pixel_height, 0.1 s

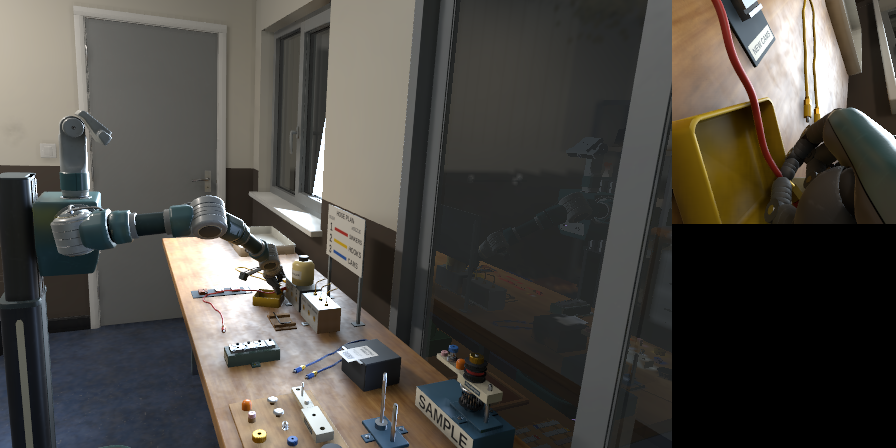R -178 622 1684, 41 88 22, -40 -5 91, 0, tips 20 40 106, 19 55 108, 6 45 63, -10 43 56, -22 42 51. Base. Camera 653, 1 20 98, 100 -5 0

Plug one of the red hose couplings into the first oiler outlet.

R277292030500500498501t499511493i503487492m500500501r500500500l500500500
